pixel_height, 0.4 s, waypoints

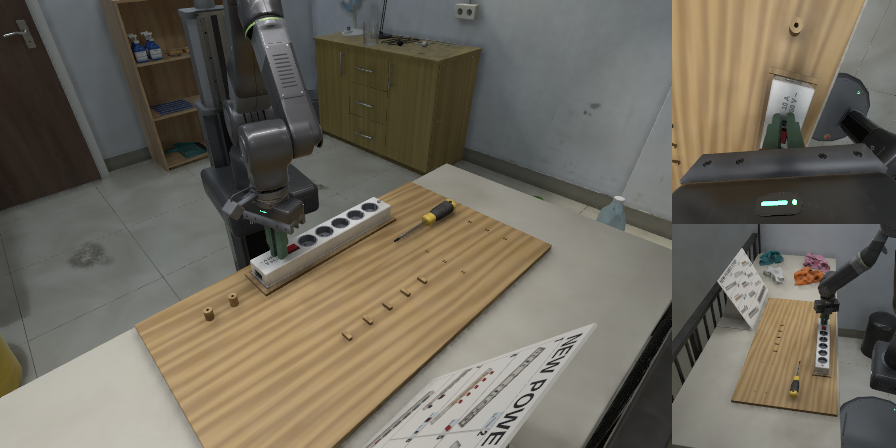R -130 484 598, 0 100 0, -86 0 51, 7. Base. Camera 556, -2 58 82, 100 3 0

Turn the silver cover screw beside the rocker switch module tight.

R277248071500609500493 B500500500
